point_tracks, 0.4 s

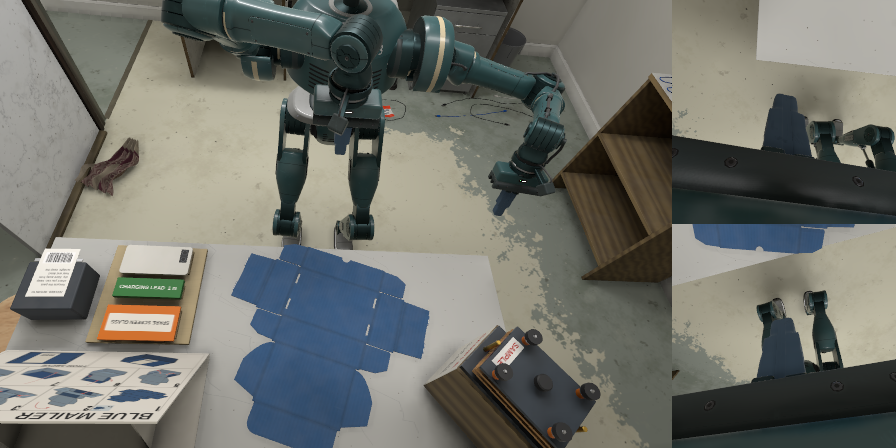R 9 -146 705, -10 52 85, -100 -5 -8, 0. L 400 -35 915, -15 72 68, -99 -16 -5, 0. Base. Camera 1687, 10 -52 -85
0: (347.6, 94.3, 0.603)
1: (344.8, 146.1, 0.705)
2: (334.3, 145.4, 0.704)
10: (521.9, 168.9, 0.833)
11: (493.9, 208.1, 0.915)
12: (501.8, 209.3, 0.916)
base: (0.000, 0.000, 0.000)

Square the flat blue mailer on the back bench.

0: (347.2, 94.3, 0.603)
1: (344.4, 146.2, 0.706)
2: (333.9, 145.4, 0.704)
10: (501.5, 196.3, 0.831)
11: (475.4, 236.0, 0.903)
12: (483.4, 237.6, 0.904)
